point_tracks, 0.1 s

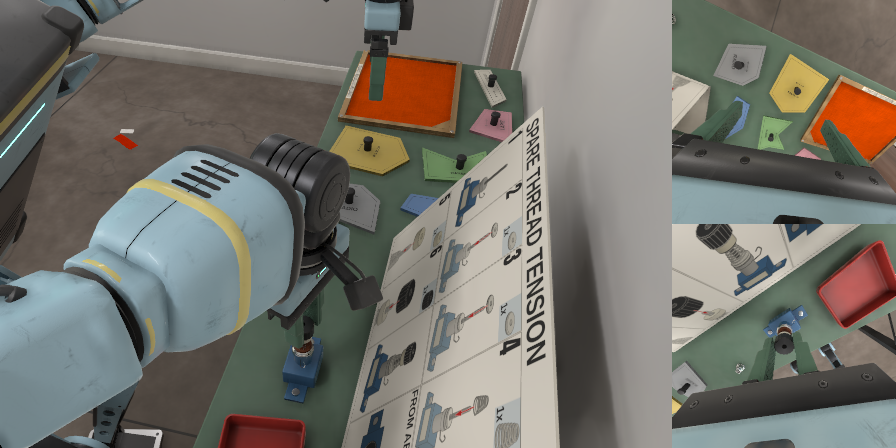R -36 113 615, -2 72 70, -53 58 -61, 26. L 64 -238 861, -3 72 69, 6 -69 72, 110. Camera 602, 3 -72 -69
0: (299.6, 251.3, 0.531)
1: (314.0, 310.0, 0.629)
2: (290.8, 338.3, 0.601)
10: (382.0, -5.4, 0.778)
11: (375.6, 52.4, 0.908)
12: (375.1, 93.0, 0.814)

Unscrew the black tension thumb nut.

0: (297.0, 252.0, 0.530)
1: (301.3, 310.5, 0.628)
2: (298.4, 338.3, 0.601)
10: (381.3, -5.4, 0.777)
11: (375.1, 52.4, 0.907)
12: (374.5, 93.0, 0.814)
